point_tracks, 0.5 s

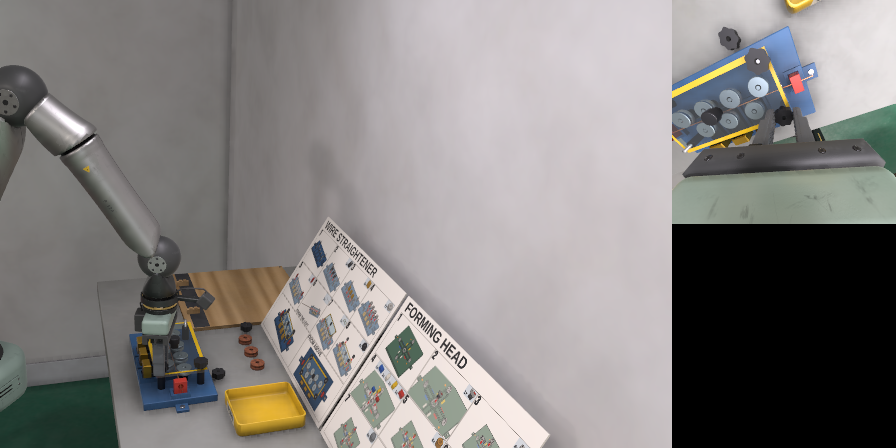R -335 269 1412, -7 94 34, 5 34 -94, 25. Base. Camera 807, 7 -94 -33
0: (159.2, 307.3, 1.371)
1: (161.9, 357.6, 1.433)
2: (157.8, 370.0, 1.391)
base: (0.000, 0.000, 0.000)

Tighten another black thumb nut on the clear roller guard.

0: (159.5, 307.4, 1.371)
1: (170.8, 361.9, 1.421)
2: (150.1, 365.8, 1.403)
